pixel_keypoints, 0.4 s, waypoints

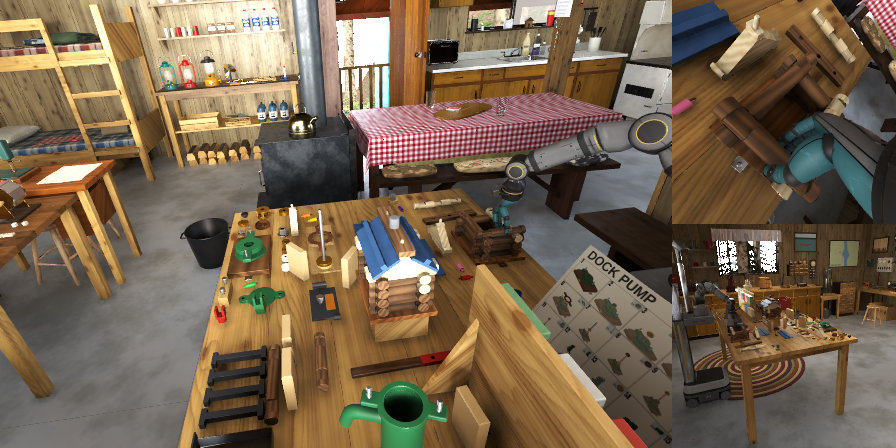R 541 23 1201, 11 99 -1, -7 2 100, 22, tips 14 19 105, 18 54 105, 4 55 105. Base. Camera 1545, -6 -87 -49

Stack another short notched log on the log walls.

R661454500669509496661509504t500496500i500504500m500504500 B500500500
